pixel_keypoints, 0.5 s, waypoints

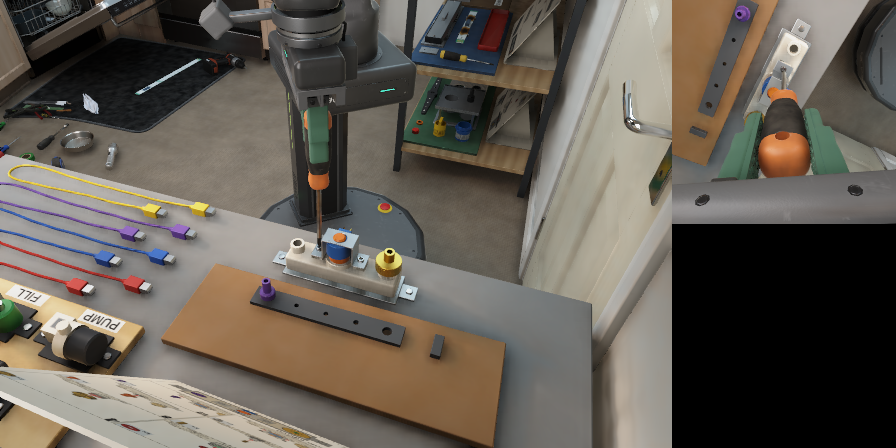R -23 -94 569, 2 74 67, -21 -66 72, 31. Camera 527, 0 -74 -67

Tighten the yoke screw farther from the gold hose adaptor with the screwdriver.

R473233509484400515474371501
